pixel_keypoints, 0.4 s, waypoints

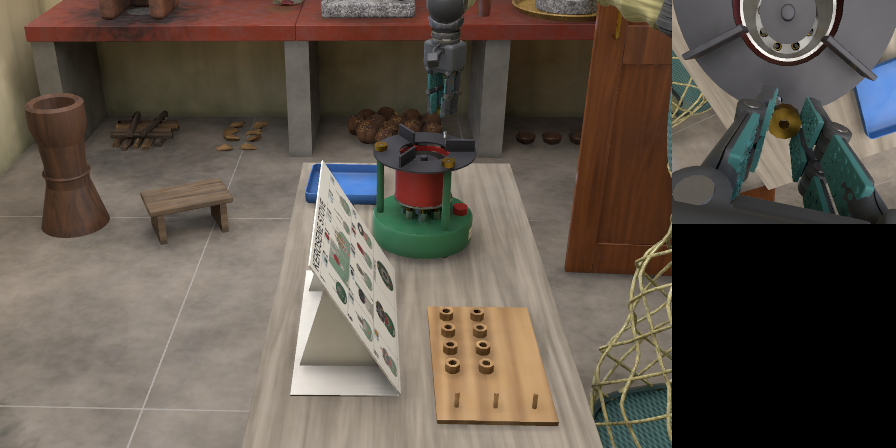R 242 -269 1889, 2 88 47, -71 -31 63, 24. Camera 943, -2 -88 -47

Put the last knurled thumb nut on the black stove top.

R610260506612338509604335501
